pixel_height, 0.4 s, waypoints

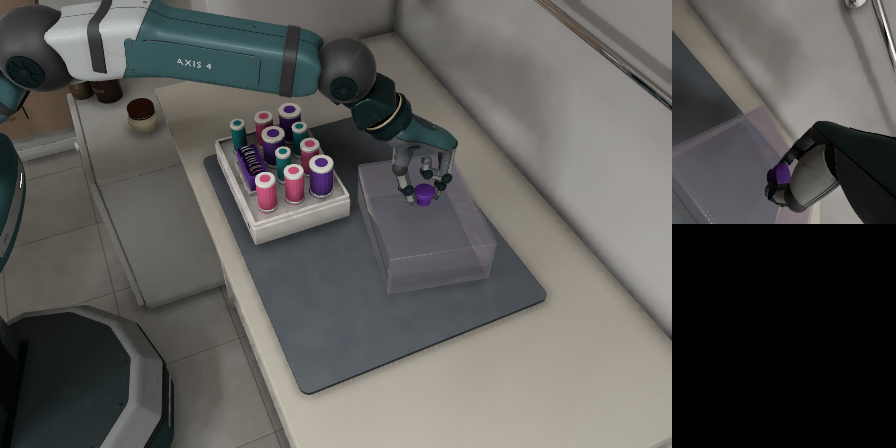R 135 633 606, 8 96 -25, 95 0 30, 11, tips 15 26 124, 16 61 125, 7 45 62. Base. Camera 773, 1 76 65, 100 -1 0

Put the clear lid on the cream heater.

R413144217500498500489t500508498i501494498m500500500 B500500500
